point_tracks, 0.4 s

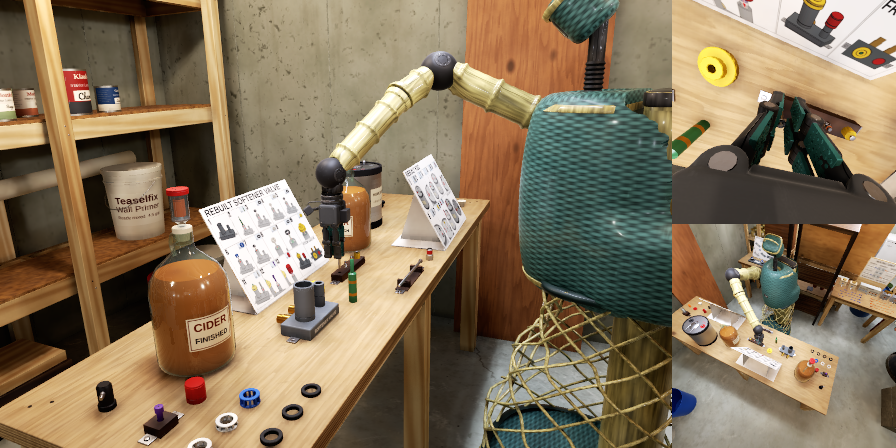R -5 80 1477, 4 96 27, 36 -27 90, 12. Base. Camera 564, -4 -96 -27
0: (331.6, 210.5, 1.445)
1: (331.3, 252.0, 1.463)
2: (335.2, 248.5, 1.492)
base: (0.000, 0.000, 0.000)

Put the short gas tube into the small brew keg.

0: (331.4, 207.1, 1.443)
1: (331.3, 248.5, 1.463)
2: (334.9, 245.4, 1.489)
